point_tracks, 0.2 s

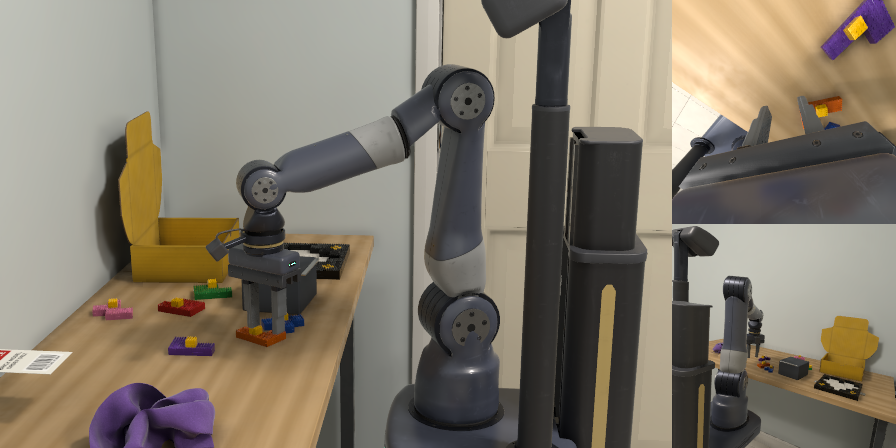R -112 157 1482, 1 97 25, -82 -14 56, 40. Base. Camera 585, -1 -97 -26
0: (262.5, 249.0, 1.451)
1: (279.8, 325.2, 1.465)
2: (250.4, 317.8, 1.499)
base: (0.000, 0.000, 0.000)

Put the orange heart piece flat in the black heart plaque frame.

0: (262.8, 244.2, 1.450)
1: (280.2, 320.5, 1.463)
2: (250.7, 313.2, 1.497)
base: (0.000, 0.000, 0.001)
